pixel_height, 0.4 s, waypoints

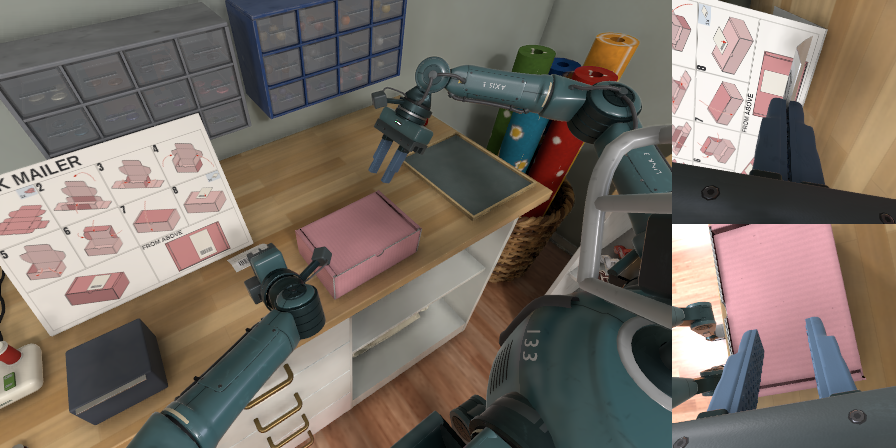R 78 490 600, -44 84 -32, -55 3 84, 32. L -167 545 414, -48 44 76, 23 90 -37, 0. Base. Camera 706, -3 73 68, 100 4 0

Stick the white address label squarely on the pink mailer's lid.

R380171217500500500500 L328230161512499508501 B500500500
